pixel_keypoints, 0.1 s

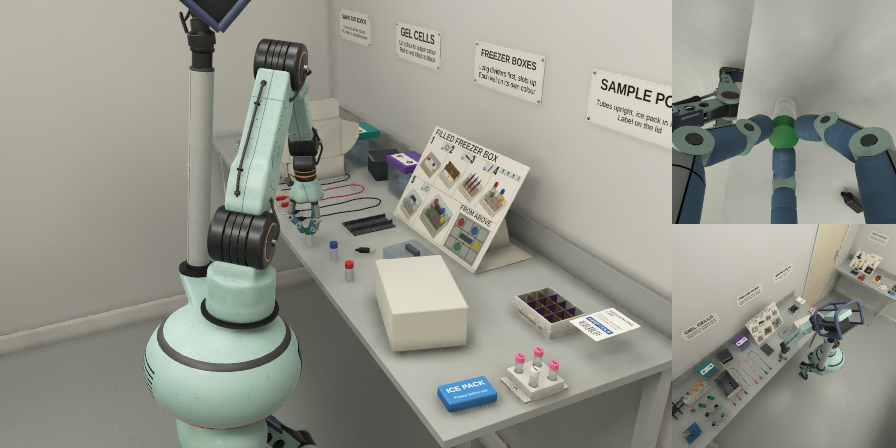R -77 11 1750, 3 91 42, 99 -8 9, 17, tips 0 -17 146, 15 9 146, -13 8 147. Base. Camera 813, -4 -90 -43

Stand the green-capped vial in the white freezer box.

R470440498467500498475499497t500510495i487492492m512493493 B500500500
